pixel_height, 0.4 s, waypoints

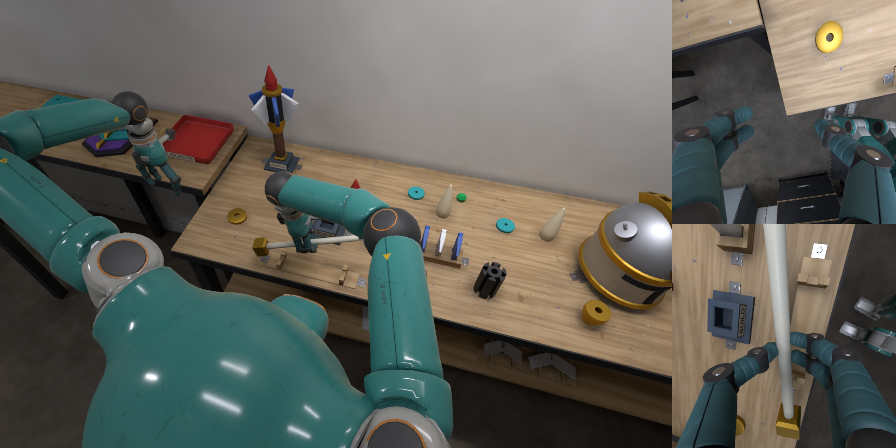R -67 835 641, 21 97 15, -5 16 -99, 10, tips 0 -14 144, 12 13 146, -12 13 146. L -450 751 765, 0 100 1, 85 0 -53, 68, tips 0 43 146, 12 -42 147, -12 -42 147. Base. Camera 948, 0 77 64, 100 0 0

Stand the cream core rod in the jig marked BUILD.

R313212180508448450490t500525486i500480491m500479490 L164183197500500500499t500500500i500500500m500500500
